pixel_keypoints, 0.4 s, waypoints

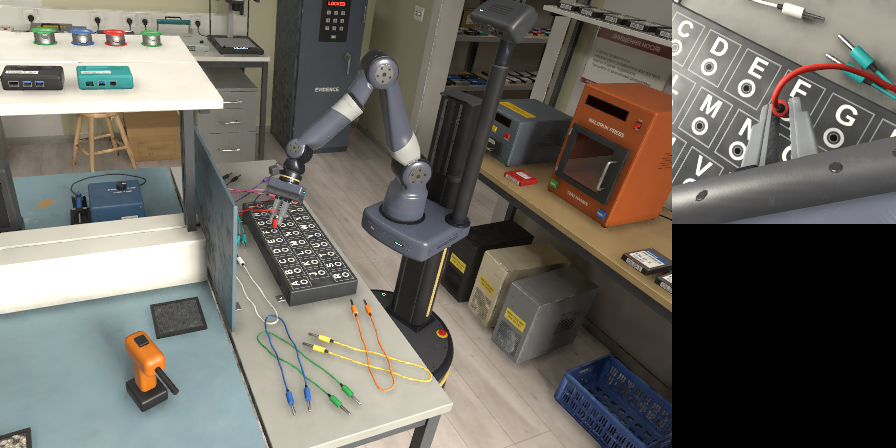R -183 -12 1589, -31 95 -3, -92 -29 26, 12. Base. Camera 924, 12 -85 -52

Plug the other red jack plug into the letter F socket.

R452446506442502507436499505
